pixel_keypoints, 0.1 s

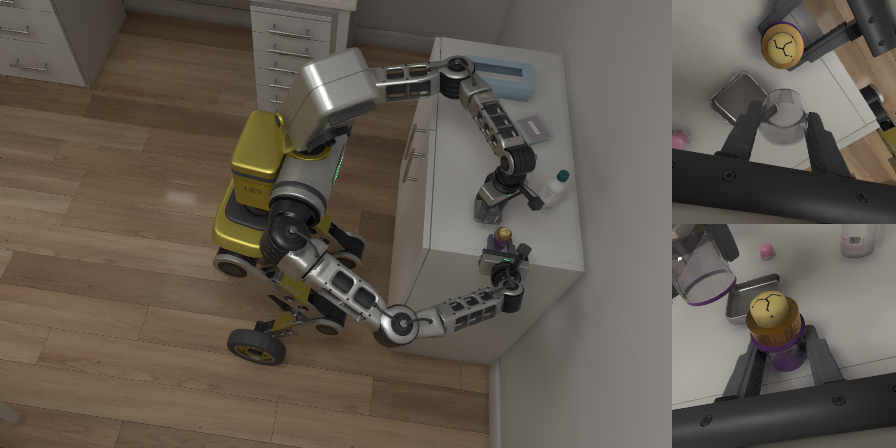R 422 45 1492, 13 -57 81, 98 18 -3, 38. L 387 -31 1447, -6 52 85, -86 40 -31, 43. Base. Camera 1289, 7 -51 -86

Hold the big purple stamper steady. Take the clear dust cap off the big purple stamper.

R666569500657524500666526500 L649423517626468519645459514 B500500500
